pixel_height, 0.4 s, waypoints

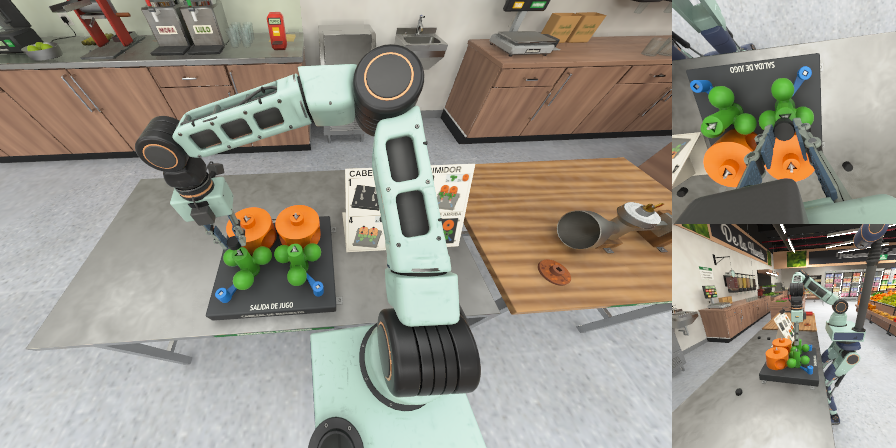R -272 491 323, 1 100 0, -98 1 -22, 34. Base. Camera 671, 0 80 61, 100 0 0

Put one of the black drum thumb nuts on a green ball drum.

R232243161500499501466
